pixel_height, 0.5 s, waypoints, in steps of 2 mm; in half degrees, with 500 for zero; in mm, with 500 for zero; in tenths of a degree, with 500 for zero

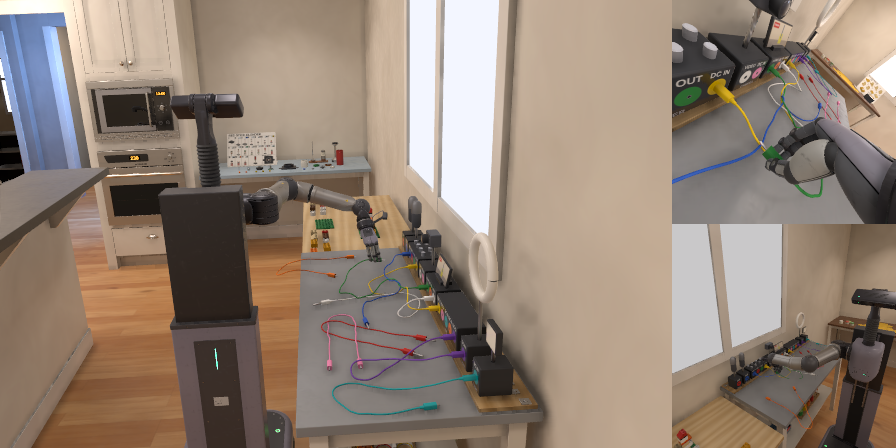R 125 709 1873, 19 98 1, 5 0 -100, 8, tips 15 30 105, 18 52 106, 3 49 106, -11 43 102. Base. Camera 1582, -1 29 96, 100 4 0

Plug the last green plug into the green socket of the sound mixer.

R396259429501483498492t500522491i499486495m501493497r500498499 B500500500
